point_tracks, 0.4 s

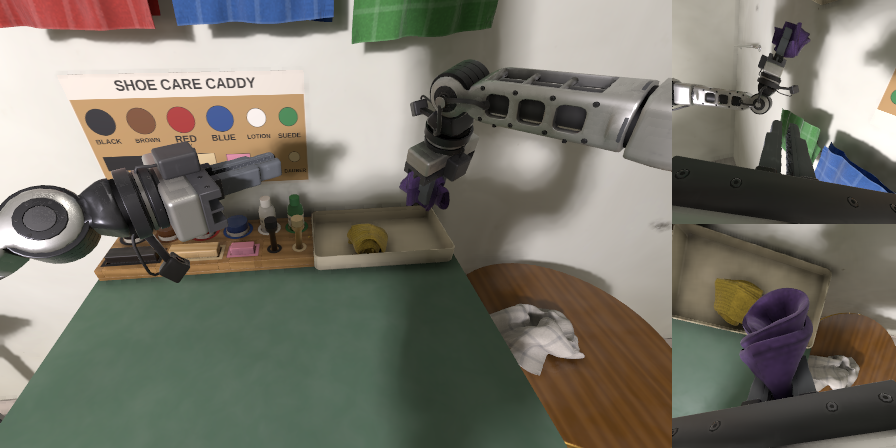R 173 -55 602, 3 61 80, 83 -46 32, 15. L -82 -69 387, 81 -34 47, -58 -52 62, 7. Base. Head -8 36. Camera 1266, 0 -81 -59
0: (443.5, 141.5, 0.507)
1: (421.4, 197.6, 0.597)
2: (435.2, 189.5, 0.608)
10: (158.9, 195.5, 0.330)
11: (261.3, 160.4, 0.395)
12: (271.6, 169.7, 0.379)
base: (0.000, 0.000, 0.000)
head: (-0.141, 0.629)

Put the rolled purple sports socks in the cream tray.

0: (434.5, 164.1, 0.549)
1: (421.5, 209.8, 0.645)
2: (435.3, 204.3, 0.648)
10: (158.9, 195.5, 0.330)
11: (261.0, 160.1, 0.396)
12: (271.9, 170.0, 0.378)
head: (-0.142, 0.631)
